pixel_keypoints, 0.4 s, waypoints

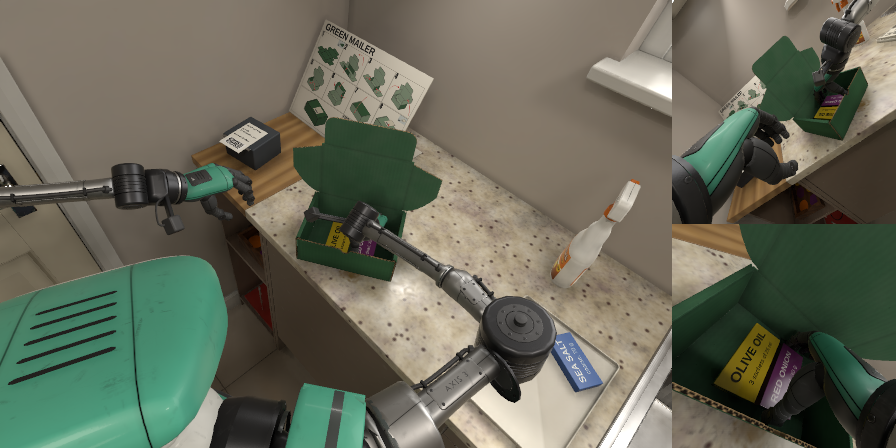R 58 45 987, 1 66 75, 26 -73 63, 96, tips 15 -15 121, 21 110 121, 4 110 122, -12 111 118, -28 102 104. L -204 -35 847, 24 43 87, -76 64 -10, 37, tips 15 -21 124, 21 -73 126, 3 -72 126, -13 -73 121, -27 -76 110. Base. Camera 1708, 5 -65 -76

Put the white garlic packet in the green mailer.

R529447442t500499500i500500501m500500501r500499501l499508495 L372428500t500501501i500500500m500500500r500500500l500500500 B500500500
